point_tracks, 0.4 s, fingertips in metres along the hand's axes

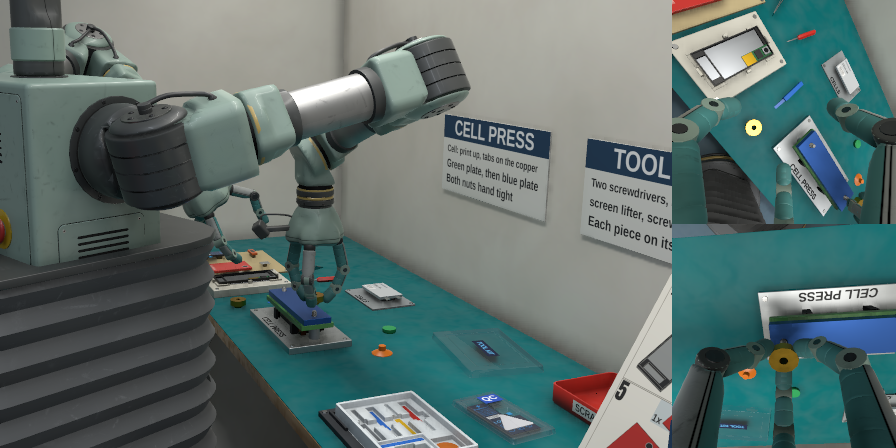R -35 115 1355, -1 98 22, 19 -21 96, 23, tips 0 -20 146, 17 9 146, -17 10 147. L -179 24 1533, 47 69 54, 77 -63 13, 93, tips 0 55 147, 48 -27 147, -47 -28 147. Base. Camera 1290, 1 -98 -22
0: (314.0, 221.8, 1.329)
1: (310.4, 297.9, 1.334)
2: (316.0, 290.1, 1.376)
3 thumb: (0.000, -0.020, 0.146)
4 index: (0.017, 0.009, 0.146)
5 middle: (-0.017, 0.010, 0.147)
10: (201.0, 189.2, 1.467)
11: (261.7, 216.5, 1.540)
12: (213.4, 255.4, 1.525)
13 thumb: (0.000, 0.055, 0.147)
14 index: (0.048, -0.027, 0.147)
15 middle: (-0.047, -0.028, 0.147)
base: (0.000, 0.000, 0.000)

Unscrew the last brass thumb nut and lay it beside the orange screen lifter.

0: (314.3, 216.9, 1.327)
1: (311.7, 291.8, 1.340)
2: (315.4, 286.8, 1.367)
3 thumb: (0.000, -0.013, 0.143)
4 index: (0.009, 0.006, 0.143)
5 middle: (-0.008, 0.004, 0.142)
10: (201.0, 189.2, 1.467)
11: (261.8, 216.4, 1.540)
12: (213.3, 255.5, 1.525)
